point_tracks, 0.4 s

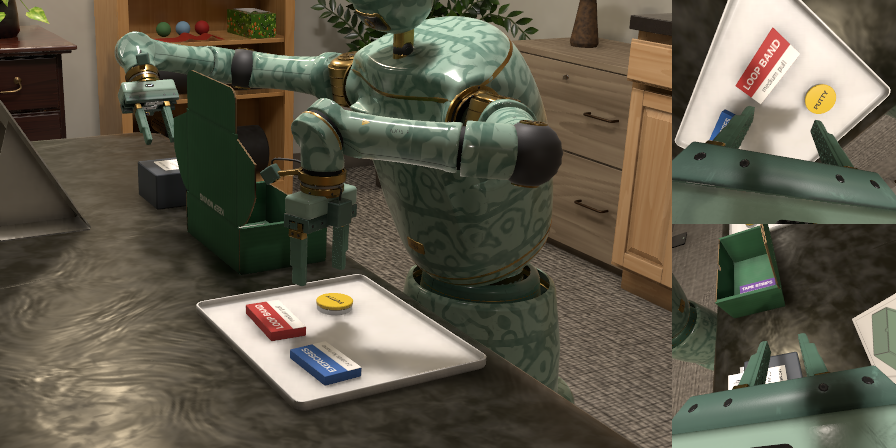R -353 -176 2011, 32 88 -36, -88 13 -46, 40. L -24 66 1484, -3 95 32, 63 -23 74, 80. Base. Camera 1294, 3 -95 -31
0: (144.4, 85.8, 2.055)
1: (173.5, 134.0, 2.025)
2: (144.8, 136.6, 1.997)
10: (320.9, 189.9, 1.445)
11: (339.6, 258.9, 1.521)
12: (296.3, 276.5, 1.447)
base: (0.000, 0.000, 0.000)

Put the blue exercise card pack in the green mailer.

0: (144.4, 85.8, 2.055)
1: (173.5, 133.9, 2.025)
2: (144.8, 136.6, 1.997)
10: (326.3, 221.8, 1.353)
11: (354.0, 296.3, 1.422)
12: (290.7, 312.3, 1.358)
